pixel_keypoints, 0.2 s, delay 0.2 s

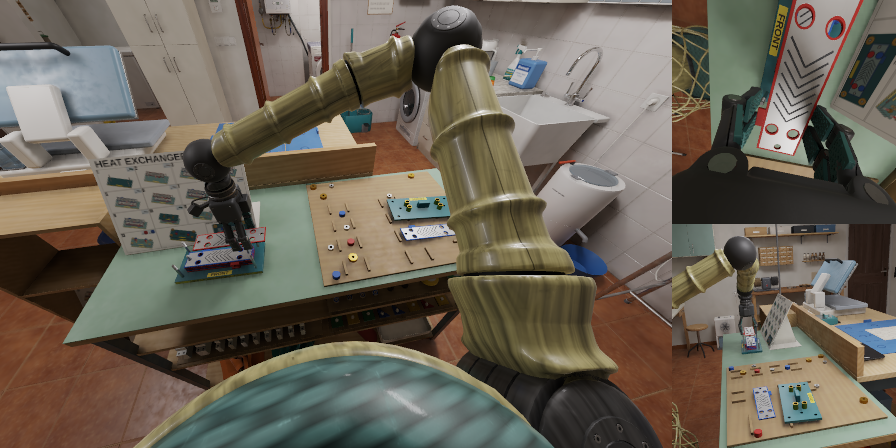R -260 31 628, 2 70 72, -16 -70 69, 64. Base. Head -19 46. Camera 597, 0 -70 -71

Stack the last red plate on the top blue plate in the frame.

R373480528388541532392512519 B500500500
